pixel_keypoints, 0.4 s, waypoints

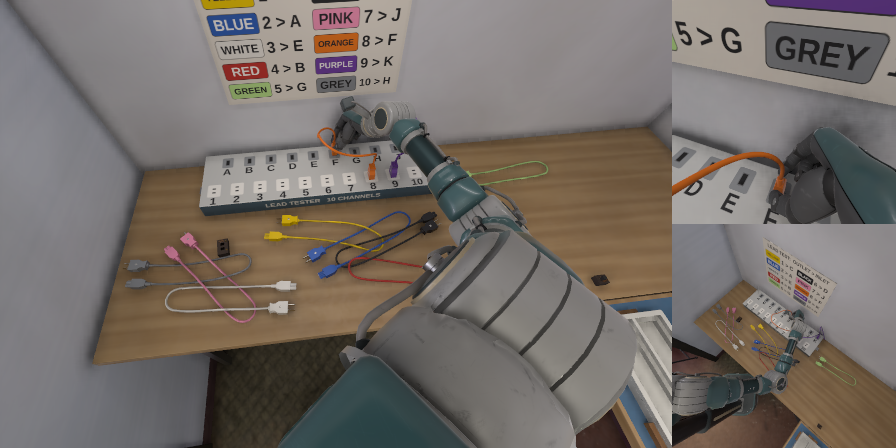R -2 -222 856, -52 50 69, -12 -84 53, 8, tips 15 30 124, 15 63 125, 7 44 74, -10 40 66, -21 39 59. Base. Head -45 57. Camera 692, 0 -54 -84

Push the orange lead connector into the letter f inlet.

R523333505499386507498378502t500506500i501496499m500500500r500500500l500500500 B500499500
